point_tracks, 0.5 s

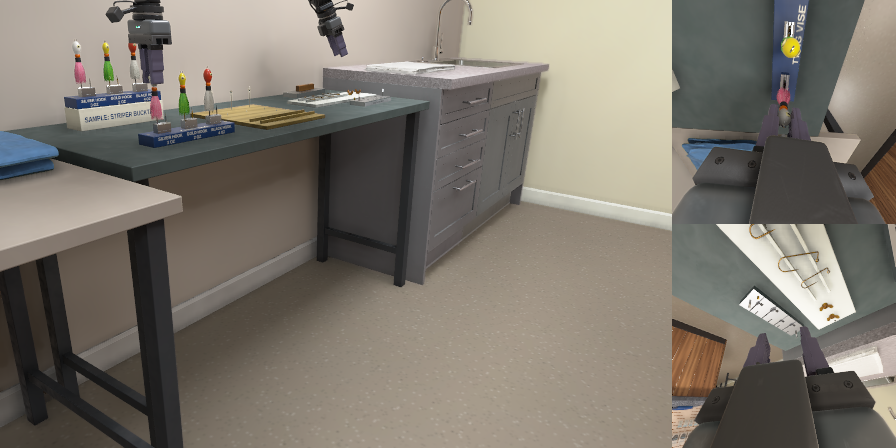R 15 -627 1955, 34 80 49, -44 -33 84, 45. L -412 -329 1211, -2 94 34, 77 24 -60, 18. Base. Camera 1099, 3 -94 -35
0: (327.8, 18.5, 1.896)
1: (343.2, 51.6, 1.928)
2: (335.2, 50.6, 1.982)
10: (147.2, 20.3, 1.169)
11: (157.1, 77.7, 1.199)
12: (147.6, 76.5, 1.222)
base: (0.000, 0.000, 0.000)

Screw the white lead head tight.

0: (327.7, 18.4, 1.897)
1: (343.1, 51.5, 1.928)
2: (335.1, 50.5, 1.983)
10: (147.6, 19.8, 1.170)
11: (149.7, 76.9, 1.203)
12: (154.5, 76.3, 1.221)
